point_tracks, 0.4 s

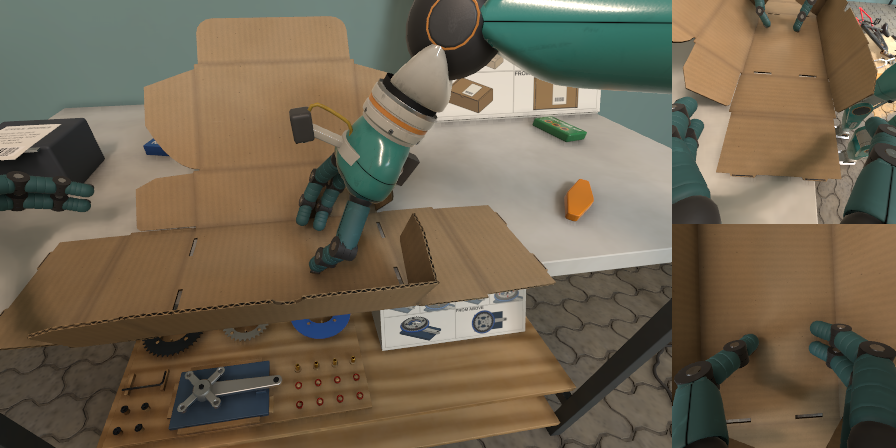R -22 16 366, -47 69 55, -15 -68 72, 51, tips 0 -35 145, 12 34 146, -12 34 147. L -279 25 308, 83 33 44, 16 62 -77, 126, tips 0 89 136, 12 -88 138, -12 -88 138. Base. Head -8 39. Camera 1044, 0 -78 -63
0: (371.9, 151.3, 0.300)
1: (318.8, 260.6, 0.341)
2: (312.2, 215.9, 0.392)
3: (0.000, -0.035, 0.145)
4: (0.012, 0.034, 0.146)
5: (-0.012, 0.034, 0.147)
10: (-141.9, 203.4, 0.256)
11: (-6.4, 311.9, 0.252)
12: (78.7, 204.9, 0.365)
13: (0.000, 0.089, 0.136)
14: (0.012, -0.088, 0.138)
15: (-0.012, -0.088, 0.138)
base: (0.000, 0.000, 0.000)
head: (-0.142, 0.679)

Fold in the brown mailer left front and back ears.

0: (369.9, 165.0, 0.306)
1: (318.3, 272.0, 0.347)
2: (311.8, 222.8, 0.401)
3: (0.000, -0.038, 0.147)
5: (-0.012, 0.036, 0.147)
10: (-135.5, 225.4, 0.257)
11: (15.4, 322.4, 0.262)
12: (79.0, 217.1, 0.373)
13: (0.000, 0.101, 0.126)
14: (0.012, -0.102, 0.129)
15: (-0.012, -0.102, 0.129)
